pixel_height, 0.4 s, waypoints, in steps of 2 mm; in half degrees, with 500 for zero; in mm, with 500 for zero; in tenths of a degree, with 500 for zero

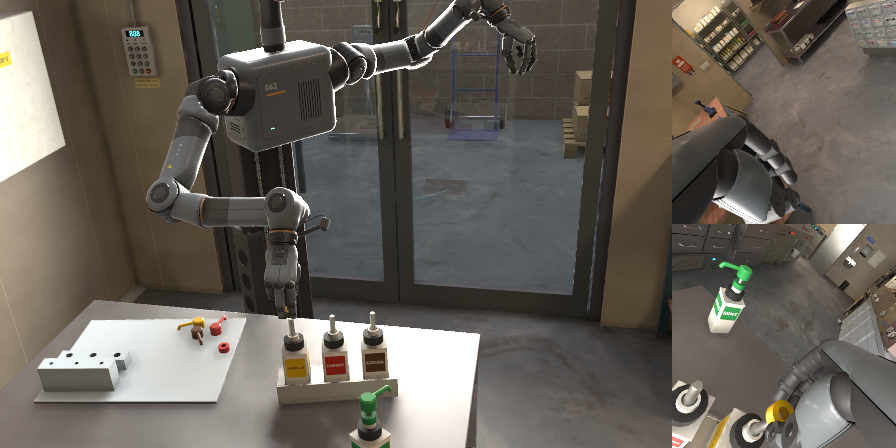R -154 801 1265, 0 100 0, -14 0 -99, 19, tips 16 28 124, 25 63 125, 6 64 124, -14 43 56. L 464 475 1893, 0 100 0, -87 0 49, 5, tips 17 -36 124, 24 -57 125, 6 -57 125, -13 -40 67. Base. Camera 1906, -3 43 90, 100 7 0

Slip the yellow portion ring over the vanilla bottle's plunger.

R290312545500500499485t501512497i500495499m500493497r500500500 L517068715500500500501t500500500i500500500m500500500r500500500 B500500500
